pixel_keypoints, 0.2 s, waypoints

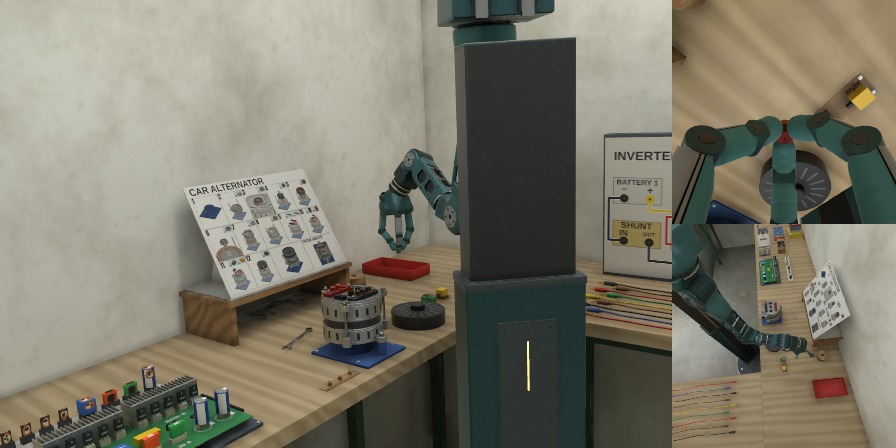R 173 61 1849, 6 98 18, 88 3 -48, 7, tips 0 -11 152, 10 6 152, -11 7 152. Base. Camera 552, -6 -98 -18

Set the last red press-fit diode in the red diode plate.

R558468500557531499564531501t500510495i487493492m514493492 B500500519
